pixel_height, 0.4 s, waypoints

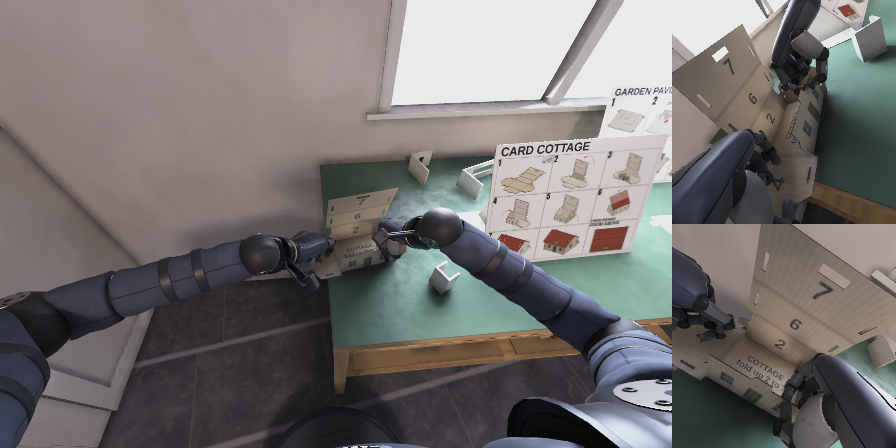R 117 551 384, -12 99 -8, -26 5 96, 0, tips 18 41 104, 20 54 106, 6 45 63, -11 43 56, -22 42 51. L -39 567 361, 11 99 10, -62 14 -77, 28, tips 16 -17 107, 16 -76 107, 6 -44 74, -10 -40 66, -22 -39 59. Base. Head -10 49. Camera 590, 0 75 66, 100 0 0

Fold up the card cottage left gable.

R382255032499500500500t504516491i503484489m500500500r500500500l500500500 L319266018498509505501t500500500m500500500r500500501l500500501 B500500500
